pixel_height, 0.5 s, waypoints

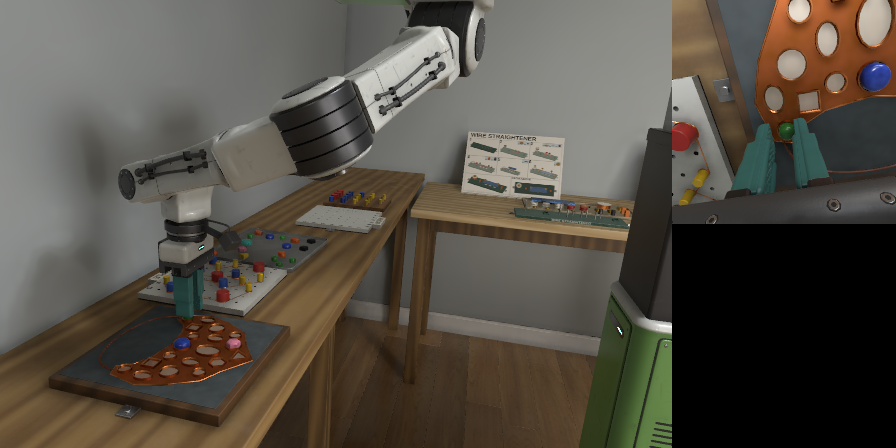R -233 383 811, 0 100 0, -25 0 -97, 21. Base. Camera 431, 1 27 96, 100 -5 0

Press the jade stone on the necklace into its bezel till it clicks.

R191307037500500500500 B500500500
